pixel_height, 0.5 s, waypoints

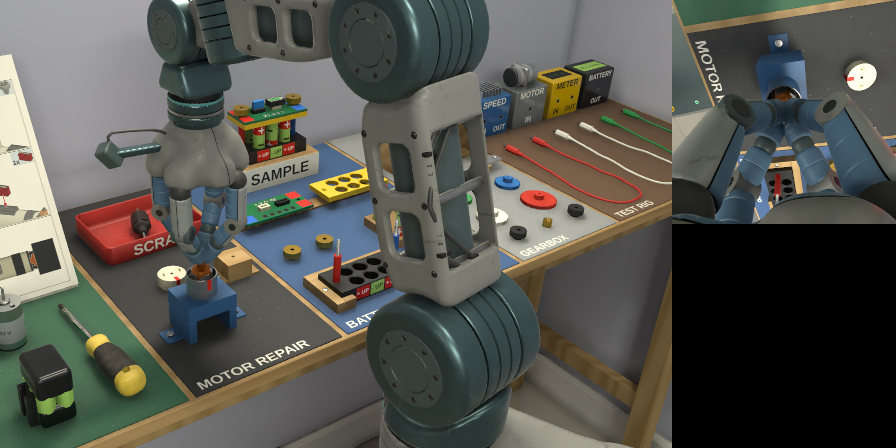R -131 526 858, 0 100 0, 28 0 96, 0, tips 0 -7 158, 8 0 158, 0 9 159, -8 0 158. Base. Camera 639, 2 49 87, 100 -5 0

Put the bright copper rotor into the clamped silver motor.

R199254101t501515491i484502490m502477485r518502489
